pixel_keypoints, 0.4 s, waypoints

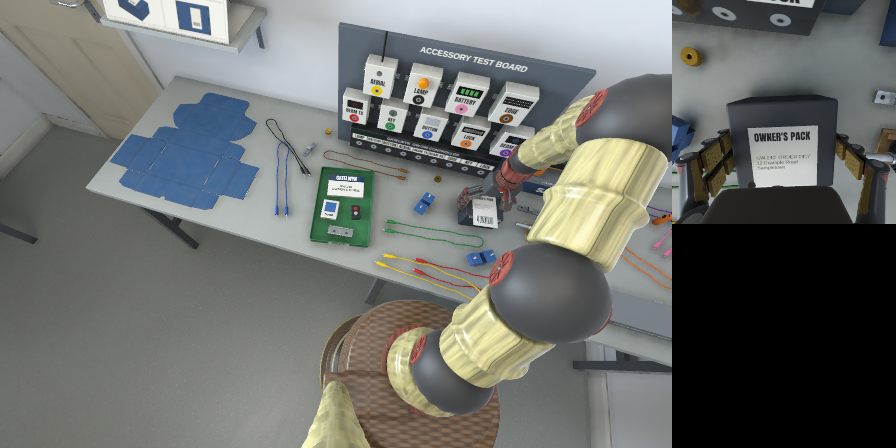R 490 -51 985, 0 42 91, 99 15 -7, 120. Base. Camera 908, 0 -43 -90

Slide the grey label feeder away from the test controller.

R660451492622475493662483493 B500500500
